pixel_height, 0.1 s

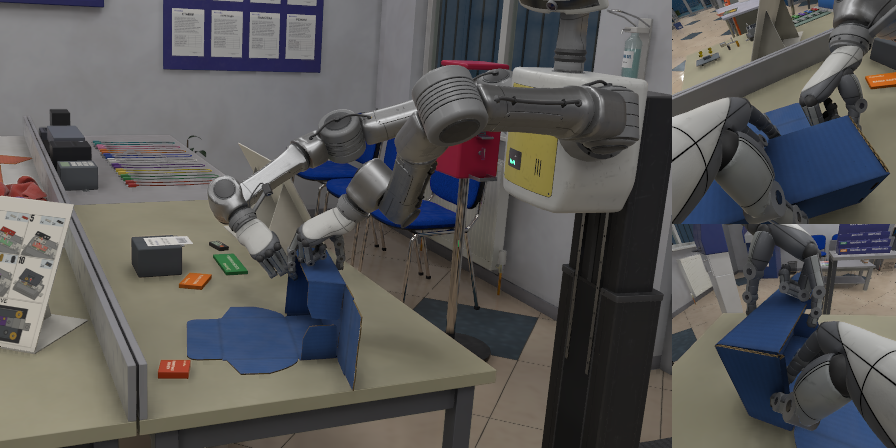R -68 565 1740, 59 80 15, 25 0 -97, 0, tips 17 40 132, 18 59 133, 7 48 70, -11 46 62. L -18 514 1654, -2 94 35, 96 -7 27, 58, tips 10 2 133, 17 -98 135, 7 -47 72, -11 -45 63. Base. Camera 667, 1 25 97, 100 -5 0

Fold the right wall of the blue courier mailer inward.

R291273102500500500500t503520493i503485494m500501497r500501498 L313265152500500500504t500501500i499496500m500499510r500501509 B500500500
